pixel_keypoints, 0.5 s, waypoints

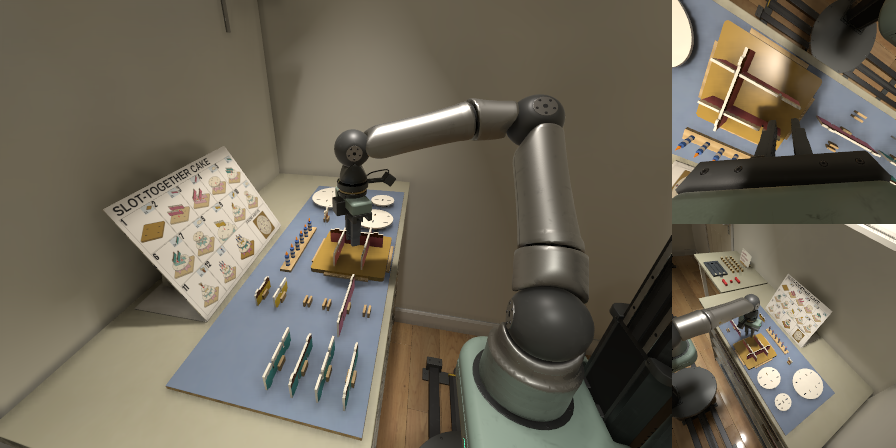R 41 34 763, 3 86 51, 34 47 -82, 20. Base. Camera 518, -3 -86 -50

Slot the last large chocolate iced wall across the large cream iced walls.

R512483396505549398519558410
